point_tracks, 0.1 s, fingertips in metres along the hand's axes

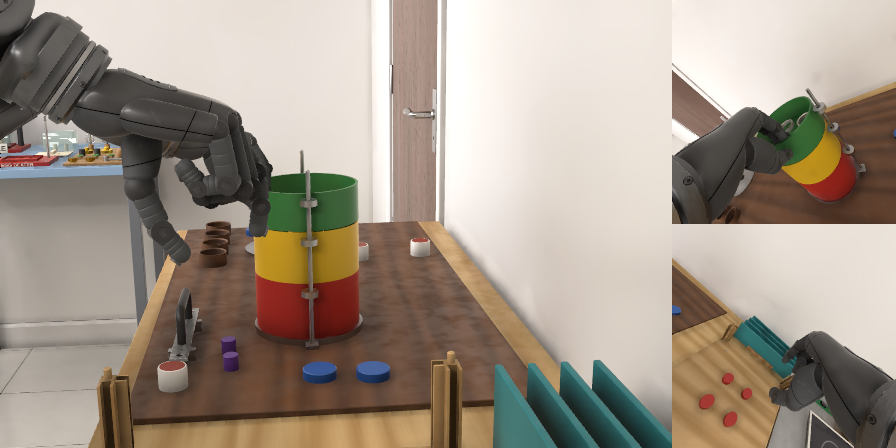R -87 6 635, 27 92 29, 93 -32 18, 28, tips 15 17 124, 15 77 126, 7 44 74, -10 40 66, -22 39 59. L -111 -34 1194, 41 82 39, -78 54 -31, 0, tips 15 -41 123, 23 -53 125, 6 -54 125, -10 -43 56, -22 -42 51. Base. Camera 456, -2 -97 -24
0: (163.4, 73.1, 0.600)
1: (184.9, 242.3, 0.631)
2: (247.3, 220.9, 0.639)
3 thumb: (0.015, 0.017, 0.124)
4 index: (0.015, 0.077, 0.126)
5 middle: (0.007, 0.044, 0.074)
6 ring: (-0.010, 0.040, 0.066)
7 little: (-0.022, 0.039, 0.059)
10: (214.4, 122.8, 1.147)
11: (248.7, 202.2, 1.191)
12: (260.4, 194.5, 1.198)
13 thumb: (0.015, -0.041, 0.123)
14 index: (0.023, -0.053, 0.125)
15 middle: (0.006, -0.054, 0.125)
16 ring: (-0.010, -0.043, 0.056)
17 little: (-0.022, -0.042, 0.051)
base: (0.000, 0.000, 0.000)

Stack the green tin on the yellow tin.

0: (163.0, 73.0, 0.600)
1: (184.3, 242.2, 0.631)
2: (247.3, 220.6, 0.639)
7 little: (-0.021, 0.039, 0.059)
10: (214.2, 124.2, 1.148)
11: (248.4, 203.5, 1.192)
12: (260.1, 195.9, 1.198)
13 thumb: (0.024, -0.083, 0.096)
14 index: (0.018, -0.031, 0.113)
15 middle: (0.004, -0.030, 0.108)
